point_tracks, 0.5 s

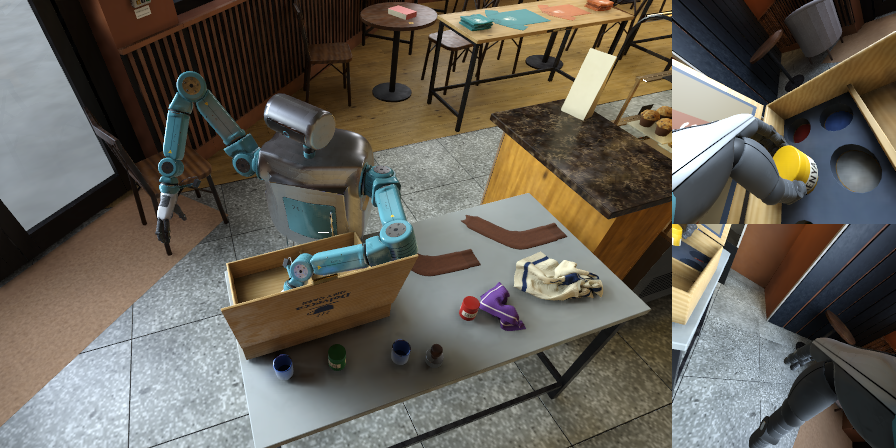R -578 18 1440, 2 71 70, -28 68 -68, 96, tips 15 -12 123, 21 106 124, 4 106 125. L -168 308 1240, 4 70 72, 69 -53 48, 46, tips 16 -16 124, 21 -77 125, 5 -77 125. Base. Camera 1162, -2 -71 -70
0: (163.7, 203.0, 1.355)
1: (183.0, 217.1, 1.479)
2: (165.1, 239.3, 1.401)
3: (0.015, -0.012, 0.123)
4: (0.021, 0.106, 0.124)
5: (0.004, 0.106, 0.125)
10: (275.2, 300.8, 1.155)
11: (288.7, 315.6, 1.256)
12: (272.6, 329.4, 1.225)
13: (0.016, -0.016, 0.124)
14: (0.021, -0.077, 0.125)
15: (0.005, -0.077, 0.125)
base: (0.000, 0.000, 0.000)

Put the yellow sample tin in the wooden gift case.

0: (163.6, 203.2, 1.355)
1: (183.0, 217.3, 1.479)
2: (165.0, 239.5, 1.400)
10: (274.7, 300.6, 1.153)
11: (289.4, 315.0, 1.255)
12: (271.6, 329.0, 1.224)
13: (0.016, -0.015, 0.124)
14: (0.022, -0.079, 0.126)
15: (0.005, -0.079, 0.126)
